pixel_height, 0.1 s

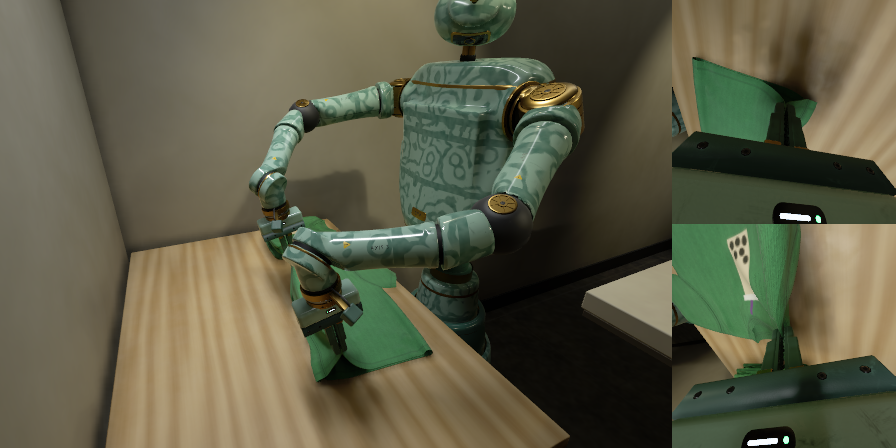R -121 467 860, 21 97 9, -91 23 -35, 4. L 6 476 523, 21 97 9, -91 23 -35, 3. Base. Camera 560, 0 40 92, 100 0 0

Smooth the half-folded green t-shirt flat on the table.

R292249103503500493496 L343337099503500493503 B500500500
